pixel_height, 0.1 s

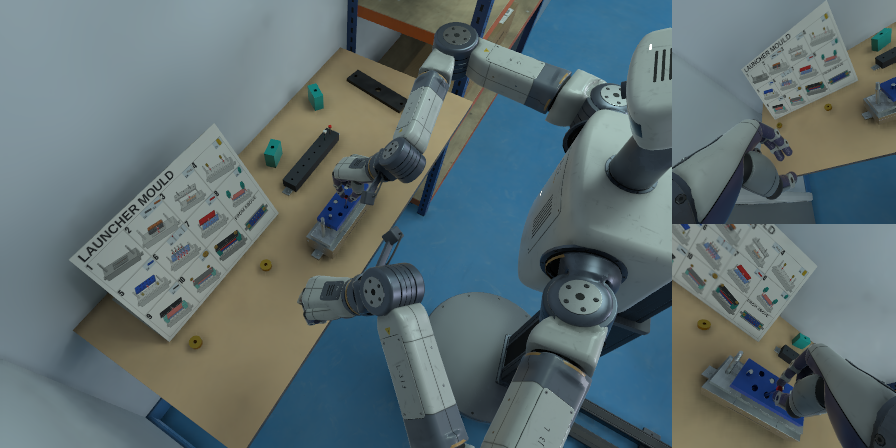R 24 901 619, -6 100 2, -85 -6 53, 0, tips 15 35 125, 17 55 126, 7 44 66, -10 42 59, -22 40 53. L -15 801 298, 1 100 0, 96 -1 -29, 23, tips 14 -28 125, 24 -65 125, 6 -66 126, -10 -40 66, -22 -39 60. Base. Camera 1045, 0 86 51, 100 0 0

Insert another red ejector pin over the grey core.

R345197131t500508498i501493498m500500501r500500500l500500500 L327307243500500500501t500501499i500500500m500500499r500500500l500500499
